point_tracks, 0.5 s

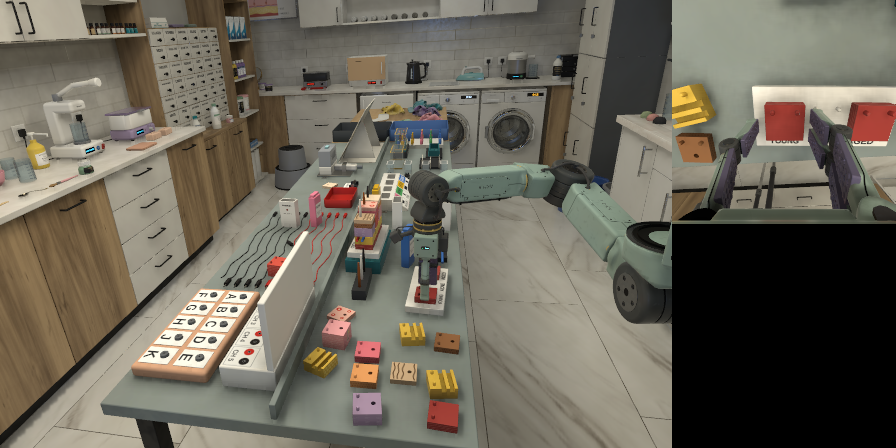R 216 147 1090, 6 92 39, 27 -39 88, 62. Base. Camera 631, -6 -92 -39
0: (426.2, 239.1, 1.043)
1: (423.5, 293.5, 1.054)
2: (426.9, 276.0, 1.126)
base: (0.000, 0.000, 0.000)

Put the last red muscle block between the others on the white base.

0: (429.9, 242.7, 0.944)
1: (434.2, 302.7, 0.954)
2: (424.1, 282.7, 1.029)
